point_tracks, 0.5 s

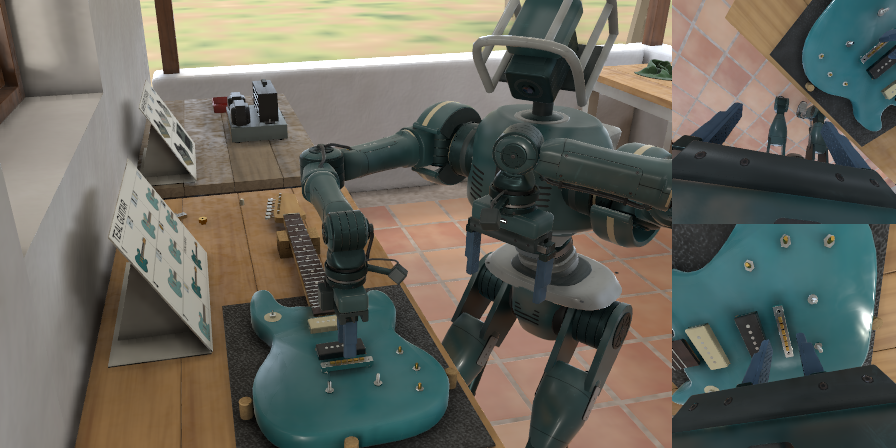R 18 200 1106, 2 91 41, 21 40 -89, 35. L 257 84 999, 2 91 42, -67 -30 68, 110. Base. Camera 745, -2 -91 -42
0: (345.3, 279.5, 1.057)
1: (342.4, 332.8, 1.131)
2: (349.6, 351.0, 1.082)
10: (511.4, 206.1, 0.949)
11: (469.4, 263.6, 1.043)
12: (541.4, 294.4, 0.955)
base: (0.000, 0.000, 0.000)

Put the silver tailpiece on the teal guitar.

0: (344.8, 261.4, 1.043)
1: (340.6, 316.0, 1.119)
2: (350.4, 335.0, 1.066)
10: (511.4, 206.1, 0.949)
11: (469.3, 263.7, 1.043)
12: (541.3, 294.5, 0.955)
